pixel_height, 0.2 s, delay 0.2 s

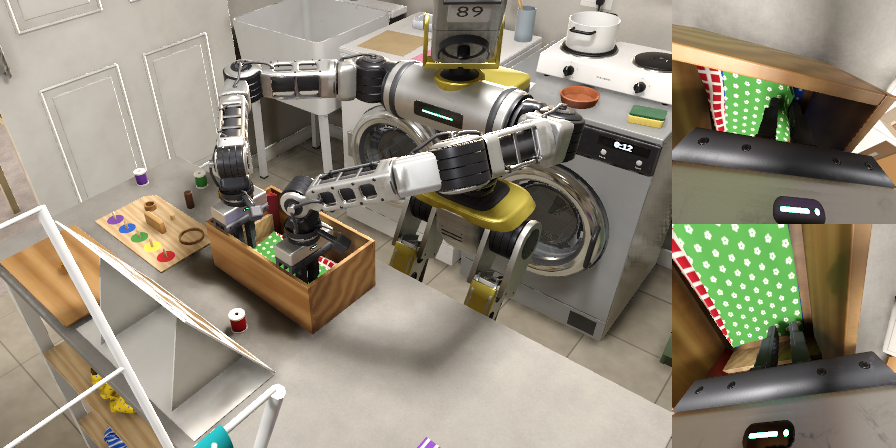R -232 793 1009, 0 100 0, -70 0 -72, 16. L -92 793 874, 0 100 0, -70 0 -72, 16. Base. Camera 852, -3 59 80, 100 5 0

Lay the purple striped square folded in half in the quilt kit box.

R241240076 L303279076500500500500 B500500500
